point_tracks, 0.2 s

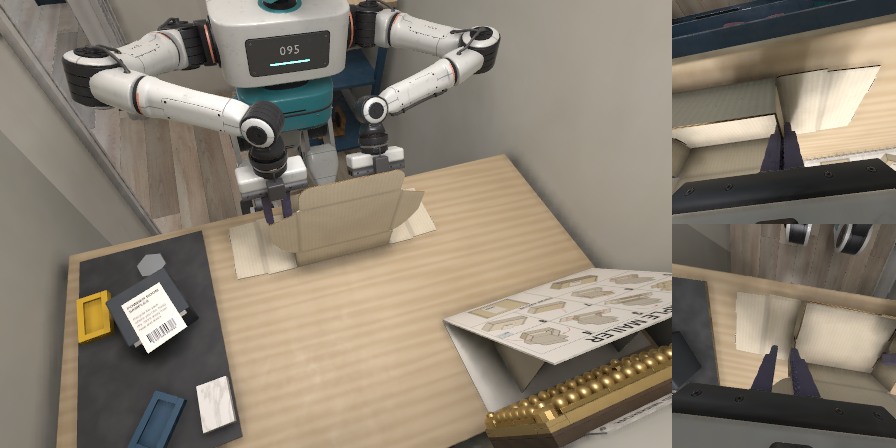R -124 6 779, -1 67 74, 94 -24 23, 24. L 111 -18 879, 13 92 37, 95 -22 21, 3. Base. Camera 751, 6 -54 -84
0: (272.5, 185.2, 0.690)
1: (269.7, 227.9, 0.774)
2: (288.9, 223.1, 0.784)
10: (375.1, 169.3, 0.835)
11: (383.4, 215.0, 0.882)
12: (375.0, 216.9, 0.877)
base: (0.000, 0.000, 0.000)

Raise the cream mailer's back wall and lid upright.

0: (247.6, 192.1, 0.675)
1: (252.2, 230.3, 0.768)
2: (261.2, 227.9, 0.773)
10: (374.4, 175.6, 0.852)
11: (381.6, 219.7, 0.901)
12: (374.3, 221.4, 0.897)
